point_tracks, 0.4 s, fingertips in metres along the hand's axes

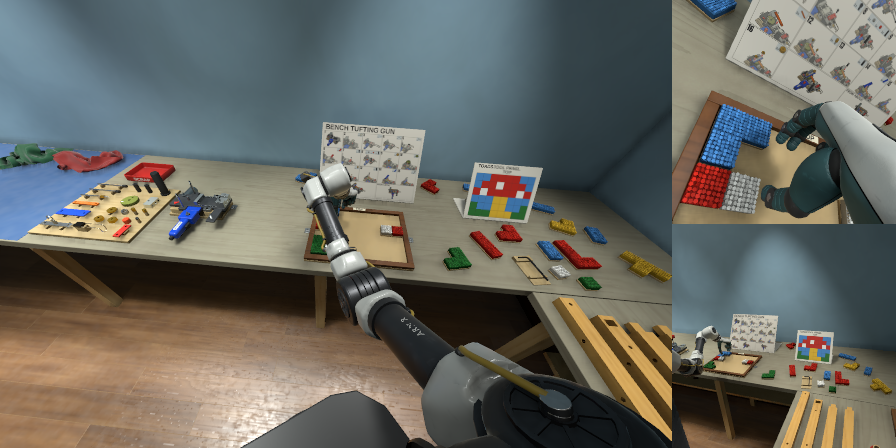R 9 -50 817, -5 72 69, 31 -64 70, 49, tips 15 15 124, 23 78 126, 6 79 126, -10 40 66, -22 39 59. Base. Head -26 38. Camera 600, 5 -72 -69
0: (339.8, 181.3, 0.735)
1: (334.7, 215.1, 0.793)
2: (340.4, 203.8, 0.841)
3 thumb: (0.015, 0.015, 0.124)
4 index: (0.023, 0.078, 0.126)
5 middle: (0.006, 0.079, 0.126)
6 ring: (-0.010, 0.040, 0.066)
7 little: (-0.022, 0.039, 0.059)
base: (0.000, 0.000, 0.000)
head: (-0.449, 0.659)

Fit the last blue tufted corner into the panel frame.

0: (341.1, 180.2, 0.740)
1: (335.4, 213.8, 0.799)
2: (342.1, 202.8, 0.847)
4 index: (0.023, 0.079, 0.126)
7 little: (-0.021, 0.039, 0.059)
